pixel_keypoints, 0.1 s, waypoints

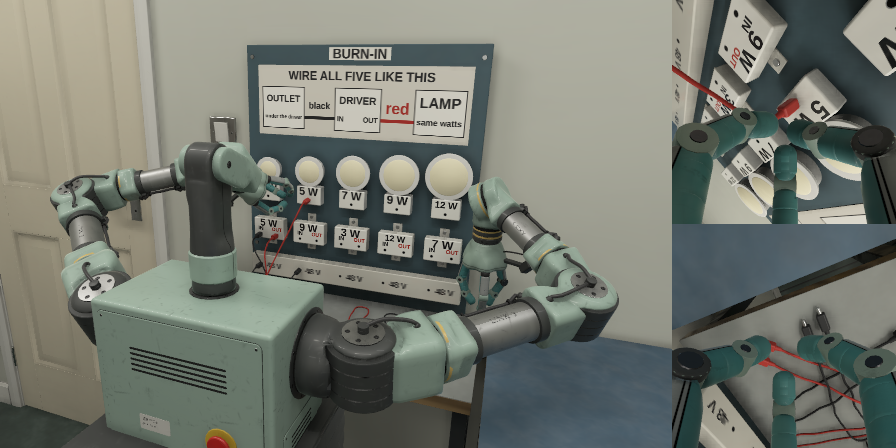R 317 170 1049, 3 92 38, -95 14 -26, 24, tips 0 -20 147, 17 10 147, -17 10 147. L -133 -69 1236, 67 23 71, -55 -49 68, 13, tips 0 11 143, 15 -5 145, -14 -7 145. Base. Camera 583, 2 -96 -28

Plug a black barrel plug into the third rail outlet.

R647540500652611501633616499t500500500i500501500m500501500 L384434466414471468423476461t500508503i501496502m499499501 B500500500
